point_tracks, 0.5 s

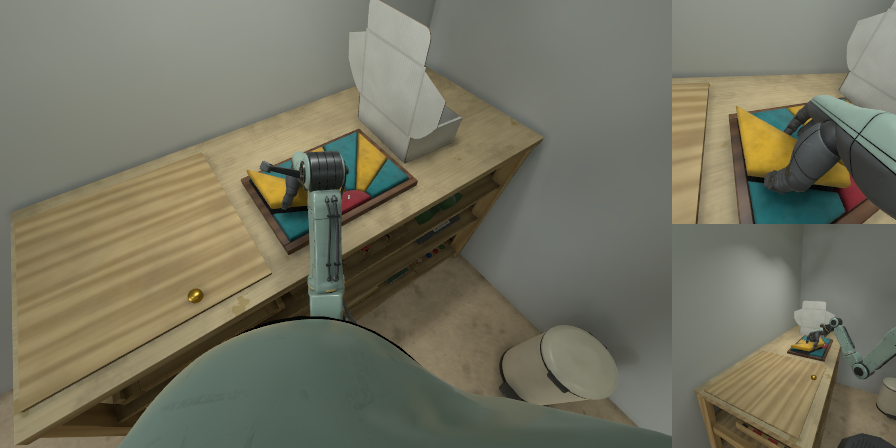R -124 -91 777, -42 49 77, 11 -81 58, 49, tips 19 9 149, 19 101 150, 8 54 76, -13 52 68. Base. Camera 656, 0 -58 -82
0: (303.5, 159.4, 0.685)
1: (285.6, 198.8, 0.757)
2: (290.8, 179.5, 0.797)
3: (0.019, 0.009, 0.149)
4: (0.019, 0.101, 0.150)
5: (0.008, 0.054, 0.076)
6: (-0.013, 0.052, 0.068)
base: (0.000, 0.000, 0.000)

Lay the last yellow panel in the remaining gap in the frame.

0: (304.1, 164.5, 0.698)
1: (287.1, 200.6, 0.775)
2: (291.0, 185.6, 0.806)
3: (0.021, 0.024, 0.148)
4: (0.021, 0.087, 0.149)
